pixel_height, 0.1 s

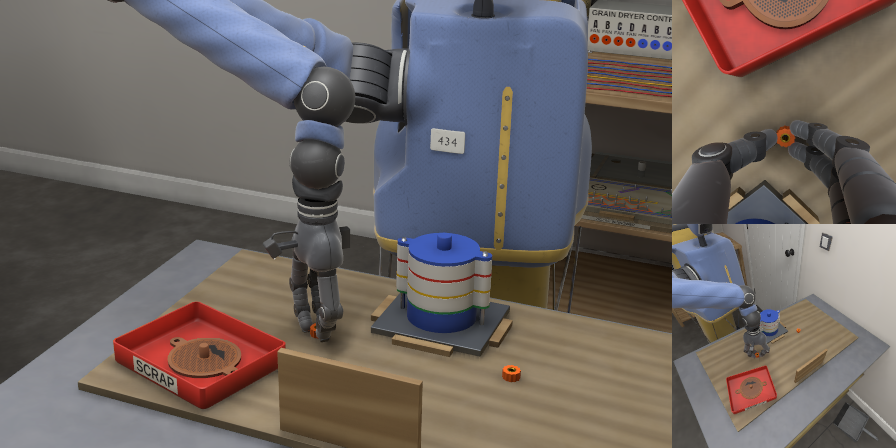R -33 836 1494, 0 100 -1, -35 1 94, 15, tips 0 -20 176, 15 17 178, -15 17 177. Base. Camera 874, 0 41 91, 100 1 0

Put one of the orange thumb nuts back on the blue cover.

R319313052500495500486t500509497i500494498m500494498 B500500500
